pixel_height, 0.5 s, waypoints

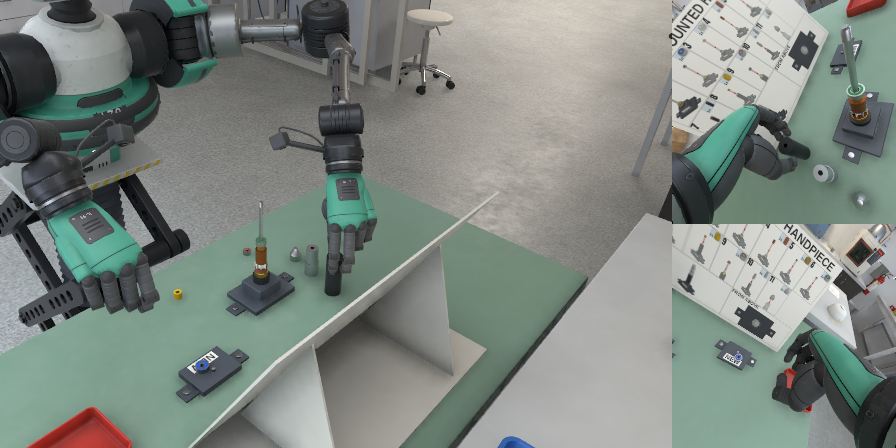R -222 505 567, 7 100 3, 77 -3 -64, 9, tips 17 30 107, 18 65 108, 7 43 74, -10 40 66, -22 39 60. L 36 585 793, -1 100 -1, -19 1 98, 33, tips 15 -22 125, 24 -70 126, 6 -71 125, -10 -42 58, -22 -40 52. Base. Camera 656, 3 55 84, 100 -6 0

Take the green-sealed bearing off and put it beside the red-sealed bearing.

R134301150501500500503t500498500i500502500m500500500r500500499l500500500 L335252079500500500504t500501500i499498500m500499500r500502507l500501505 B500500500
